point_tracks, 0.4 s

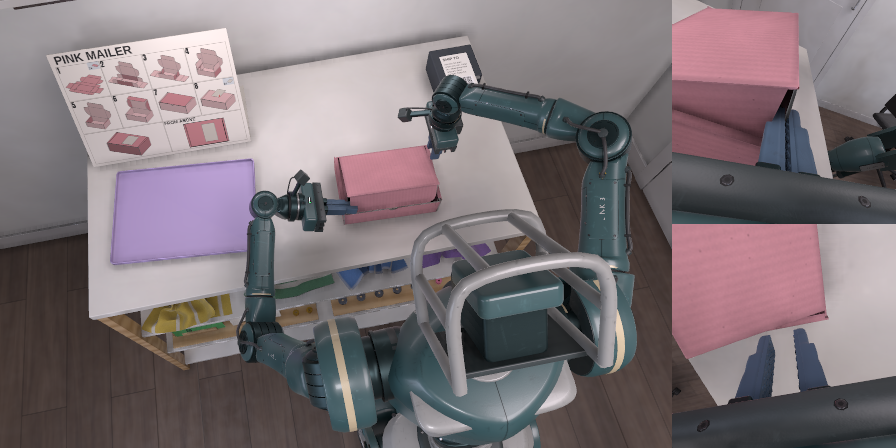R 232 -177 1279, 0 41 91, -16 -90 40, 20. L 37 -39 1273, 97 1 26, 14 81 -57, 2. Base. Camera 2032, -2 -41 -91
0: (441.8, 119.2, 1.169)
1: (434.6, 155.8, 1.271)
2: (430.6, 141.6, 1.287)
10: (300.9, 205.7, 1.242)
11: (351.5, 210.3, 1.267)
12: (350.0, 203.0, 1.279)
base: (0.000, 0.000, 0.000)

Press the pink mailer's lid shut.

0: (415.3, 136.4, 1.142)
1: (411.7, 171.9, 1.244)
2: (408.0, 157.1, 1.260)
10: (301.0, 205.7, 1.242)
11: (351.4, 210.0, 1.268)
12: (350.0, 203.2, 1.279)
